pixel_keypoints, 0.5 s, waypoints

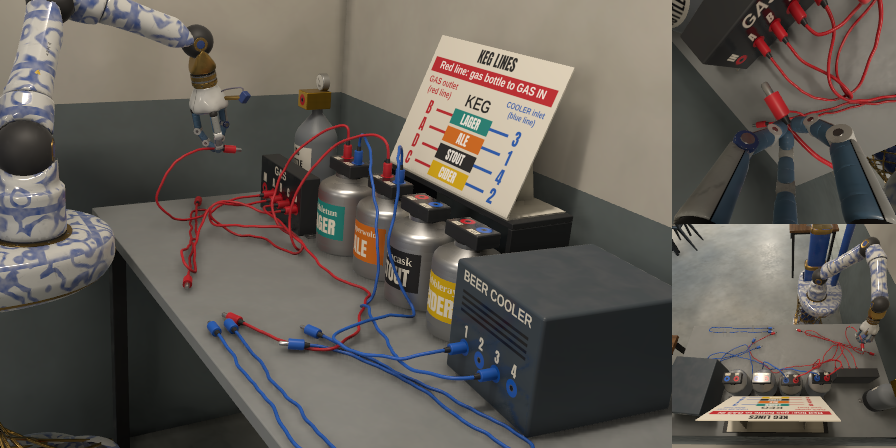R -284 -188 2069, 11 88 46, -64 42 -65, 3, tips 0 -4 148, 15 9 146, -4 6 147. Base. Camera 1478, 6 -94 -33

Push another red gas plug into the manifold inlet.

R389369534402428539398433542t500513493i489493495m511490492 B500500500
